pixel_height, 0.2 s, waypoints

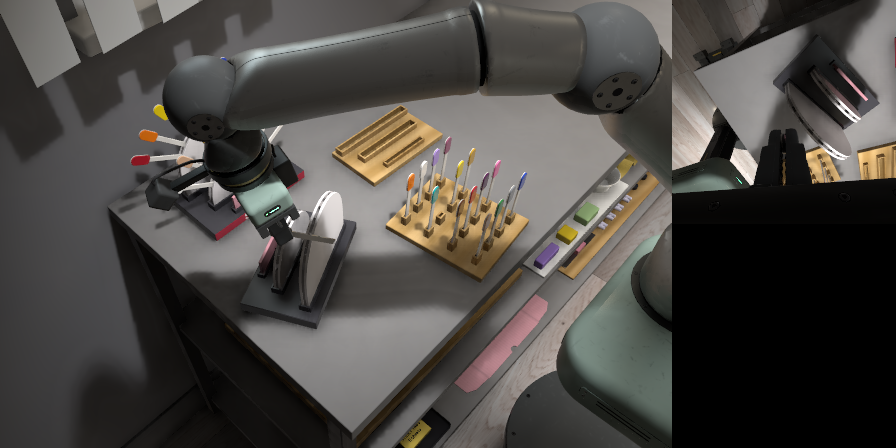R -92 573 483, 19 98 11, -49 0 87, 3. Camera 793, -3 76 65, 100 4 0

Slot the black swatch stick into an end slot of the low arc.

R258261200508459491498
